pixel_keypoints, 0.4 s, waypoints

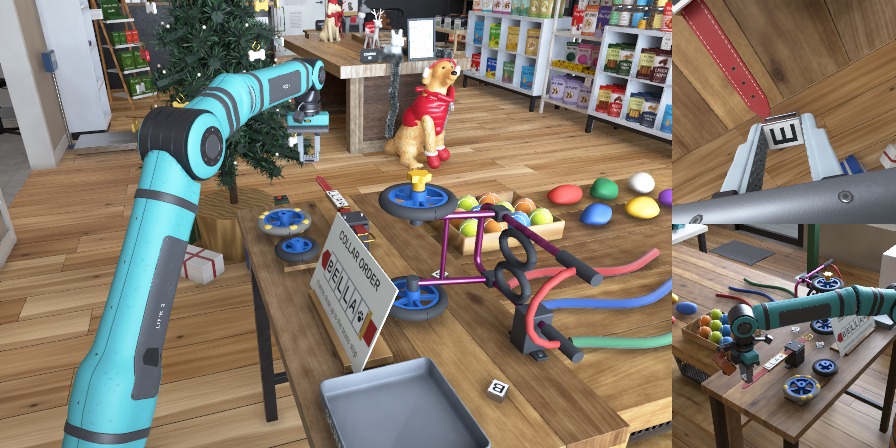R -75 -190 1434, 1 90 44, -100 1 0, 31. Camera 598, -1 -90 -44

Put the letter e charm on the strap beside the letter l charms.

R478358538482419538475420534
